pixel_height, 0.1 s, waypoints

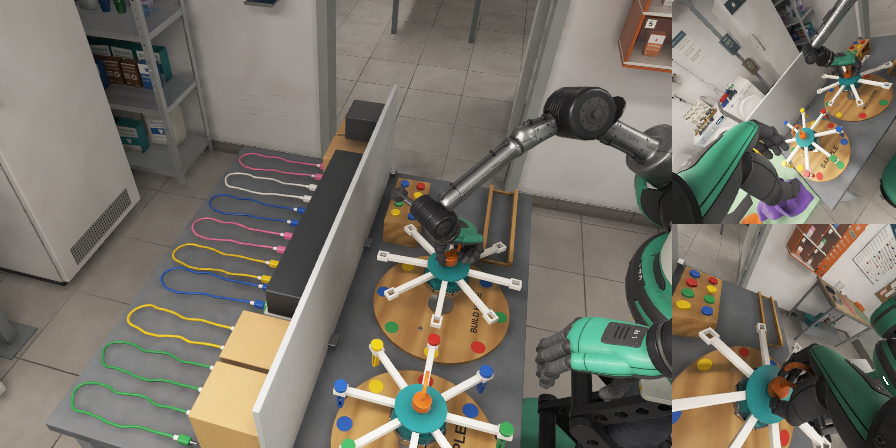R 241 854 805, 1 100 1, 77 -2 63, 28, tips 16 25 124, 21 69 126, 4 66 125, -13 61 122, -28 63 109. L 303 606 362, 0 100 0, 79 0 -61, 46, tips 15 -16 125, 21 -77 126, 4 -77 125, -12 -78 122, -28 -80 109. Base. Camera 1023, 0 68 73, 100 1 0

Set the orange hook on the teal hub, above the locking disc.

R449256168500424500515t499494500i500508499m500509500r500512500l500512500 L581377417500500499501t500500500i500500500m500501500r500500500l500499500 B500500500
